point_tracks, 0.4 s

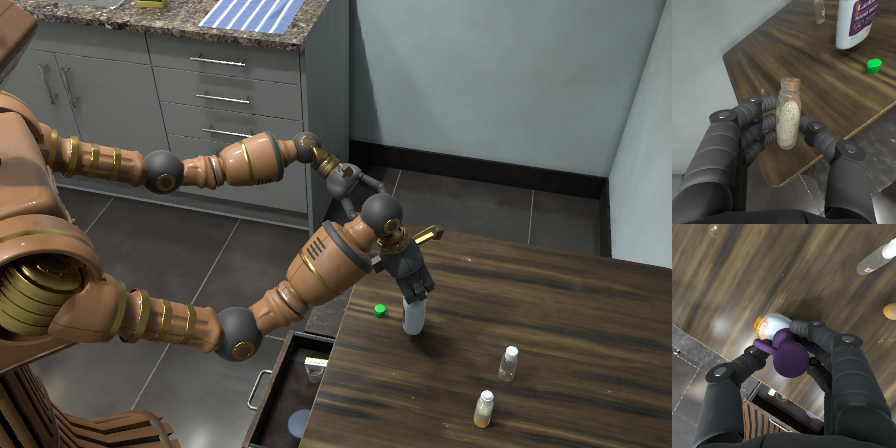R 158 124 1389, 32 60 73, 40 62 -68, 29, tips 0 -21 145, 23 15 145, 0 26 147, -23 17 146. L 103 -30 1619, 75 66 -5, -66 74 -14, 19, tips 0 23 144, 23 -14 146, 0 -14 146, -23 -12 147. Camera 1931, -1 -74 -67
0: (397.1, 249.8, 1.302)
1: (406.3, 275.5, 1.406)
2: (417.6, 291.6, 1.373)
3: (0.000, -0.021, 0.145)
4: (0.023, 0.015, 0.145)
5: (0.000, 0.026, 0.147)
6: (-0.023, 0.017, 0.146)
10: (340.4, 177.6, 1.624)
11: (373.0, 216.5, 1.616)
12: (383.6, 204.3, 1.622)
13: (0.000, 0.023, 0.144)
14: (0.023, -0.014, 0.146)
15: (0.000, -0.014, 0.146)
16: (-0.023, -0.012, 0.147)

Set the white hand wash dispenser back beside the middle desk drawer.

0: (407.2, 289.5, 1.229)
1: (417.0, 318.2, 1.326)
2: (424.2, 331.1, 1.303)
3: (0.000, -0.007, 0.140)
4: (0.023, 0.011, 0.144)
5: (0.000, 0.007, 0.141)
6: (-0.023, 0.016, 0.146)
10: (341.0, 177.6, 1.624)
11: (375.5, 214.2, 1.616)
12: (382.2, 206.6, 1.620)
13: (0.000, -0.006, 0.130)
14: (0.023, 0.004, 0.138)
15: (0.000, 0.004, 0.139)
16: (-0.023, 0.004, 0.140)
